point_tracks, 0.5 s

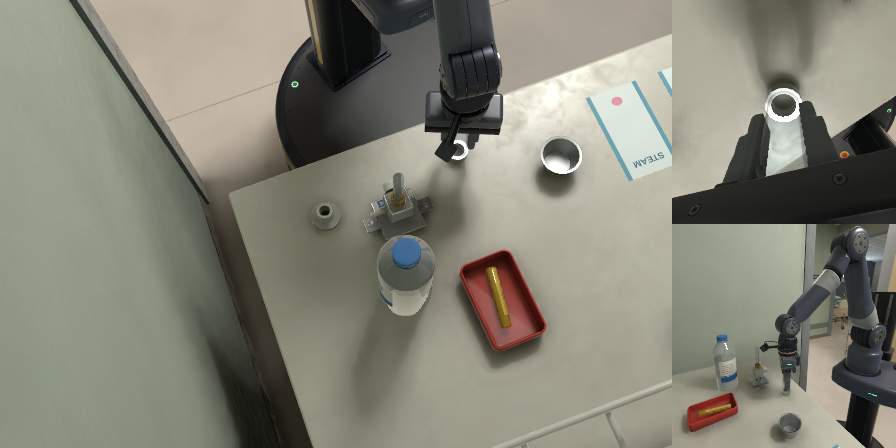R 195 -133 1268, 8 32 94, -99 -5 10, 29. Camera 1222, -7 -32 -95
0: (463.4, 104.6, 1.154)
1: (473.2, 139.9, 1.265)
2: (442.4, 138.7, 1.270)

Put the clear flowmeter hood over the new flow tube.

0: (464.3, 94.6, 1.120)
1: (465.0, 131.5, 1.233)
2: (451.9, 131.0, 1.235)
